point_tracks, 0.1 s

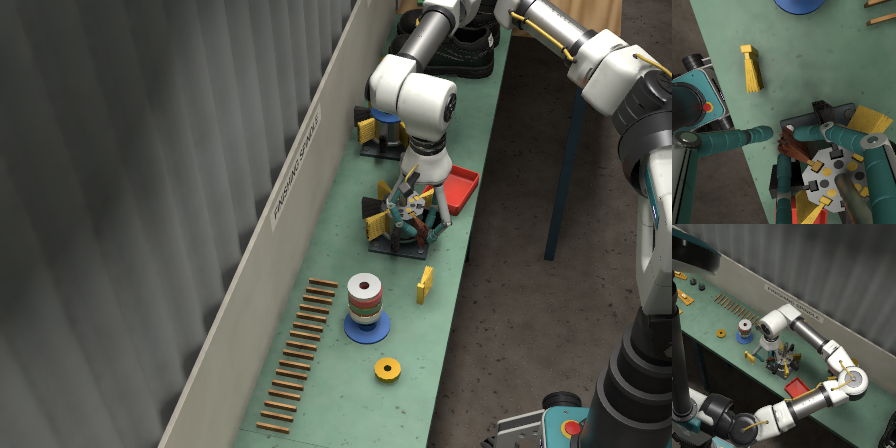R 159 13 1545, 5 70 71, -51 -60 62, 25, tips 0 -20 198, 16 9 198, -16 9 198. Camera 1195, -4 -70 -71
0: (424.9, 181.1, 1.460)
1: (430.2, 237.5, 1.531)
2: (416.0, 222.6, 1.559)
3: (0.000, -0.020, 0.198)
4: (0.016, 0.009, 0.198)
5: (-0.016, 0.009, 0.198)

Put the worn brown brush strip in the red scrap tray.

0: (425.0, 181.2, 1.459)
1: (429.4, 236.8, 1.532)
2: (416.8, 223.5, 1.557)
3: (0.000, -0.016, 0.197)
4: (0.012, 0.006, 0.197)
5: (-0.012, 0.006, 0.197)
